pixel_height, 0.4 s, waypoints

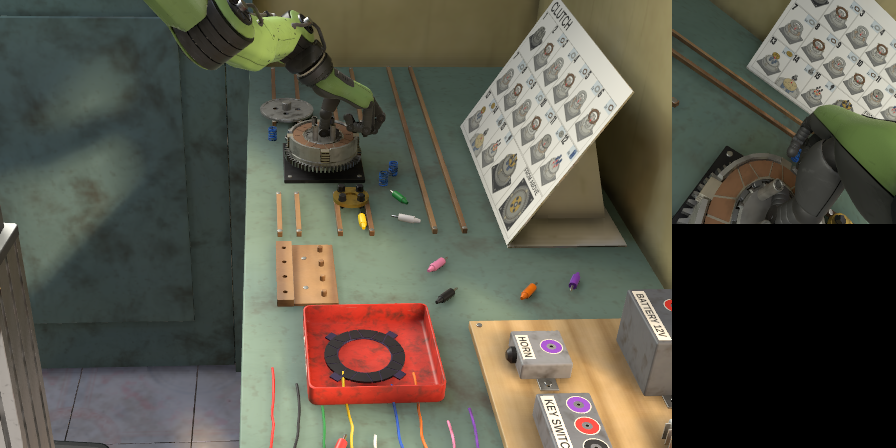R 49 762 1517, 4 100 -2, 100 -4 4, 23, tips 16 20 106, 17 72 108, 6 43 74, -10 40 66. Base. Camera 814, 2 53 85, 100 -3 0

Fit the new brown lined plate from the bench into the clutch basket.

R351130067500500497502t502499501i500500500m500500499r500500500 B500500500
